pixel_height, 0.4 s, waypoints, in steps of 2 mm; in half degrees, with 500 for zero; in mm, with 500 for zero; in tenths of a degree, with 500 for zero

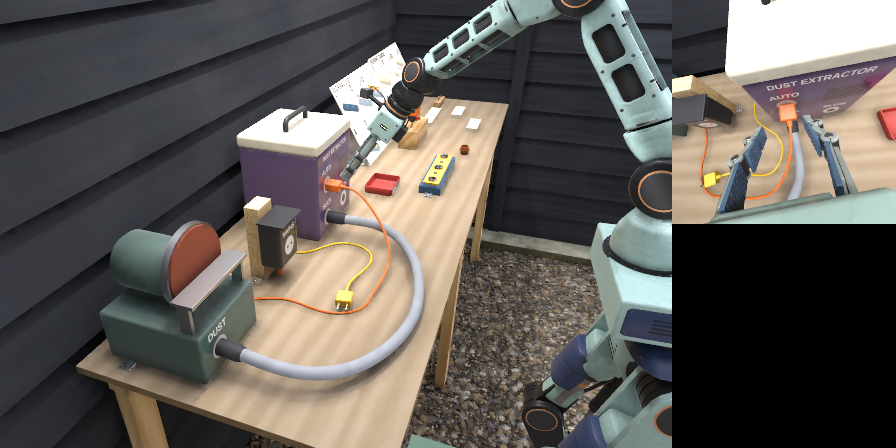R 34 500 1162, -54 83 16, 27 -1 96, 65. Base. Camera 1558, -1 50 87, 100 1 0

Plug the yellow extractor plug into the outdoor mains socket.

R354169534500468497500 B500500500
